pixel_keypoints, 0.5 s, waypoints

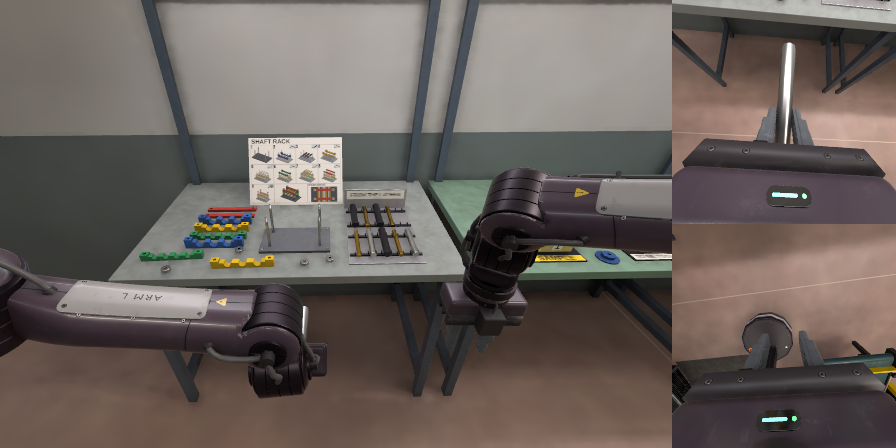R 220 201 528, 0 84 55, 100 1 -1, 42. L -70 249 596, 0 32 95, 100 0 0, 21. Base. Head 0 33. Camera 709, 0 -83 -55

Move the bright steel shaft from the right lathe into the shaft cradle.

R647600497610675498646676498 L453701496467691497457691497 B518499500 E501500
